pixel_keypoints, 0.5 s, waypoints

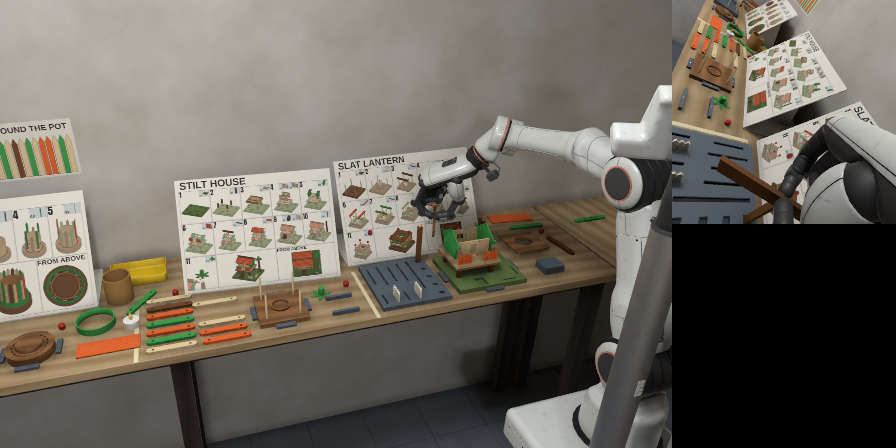R 261 -14 1543, -6 83 55, -96 -19 18, 0, tips 24 54 154, 26 76 156, 9 64 89, -14 60 80, -31 59 72. Base. Camera 871, -1 -89 -46

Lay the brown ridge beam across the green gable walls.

R626431505623490505617485510t501507497i501492496m500500500r500500499l501500500 B500500500
